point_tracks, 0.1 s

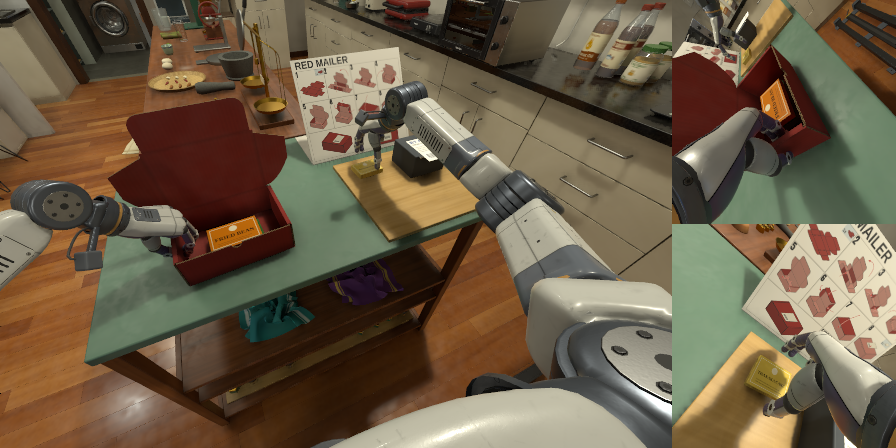R 94 -200 804, 0 69 72, -44 -65 62, 86, tips 15 -4 124, 24 97 125, 7 97 125, -10 40 66, -22 40 59. L -336 60 584, -12 60 79, -83 37 -41, 5, tips 14 -39 123, 23 -58 125, 6 -60 125, -10 -43 56, -22 -42 51. Base. Camera 1288, 0 -69 -72
0: (371.0, 115.3, 0.717)
1: (376.6, 164.3, 0.771)
2: (358.1, 146.6, 0.837)
3: (0.015, -0.004, 0.124)
4: (0.024, 0.097, 0.125)
5: (0.007, 0.097, 0.125)
6: (-0.010, 0.040, 0.066)
7: (-0.022, 0.040, 0.059)
10: (155.4, 216.3, 0.489)
11: (171.8, 253.5, 0.578)
12: (184.3, 248.6, 0.589)
13: (0.014, -0.039, 0.123)
14: (0.023, -0.058, 0.125)
15: (0.006, -0.060, 0.125)
16: (-0.010, -0.043, 0.056)
17: (-0.022, -0.042, 0.051)
base: (0.000, 0.000, 0.000)

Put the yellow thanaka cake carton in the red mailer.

0: (370.9, 115.3, 0.717)
1: (376.5, 164.3, 0.771)
2: (358.1, 146.5, 0.837)
5: (0.007, 0.098, 0.125)
7: (-0.021, 0.040, 0.059)
10: (156.2, 217.8, 0.492)
11: (173.5, 254.3, 0.582)
12: (183.5, 250.5, 0.590)
13: (0.017, -0.052, 0.118)
14: (0.023, -0.054, 0.124)
15: (0.006, -0.054, 0.123)
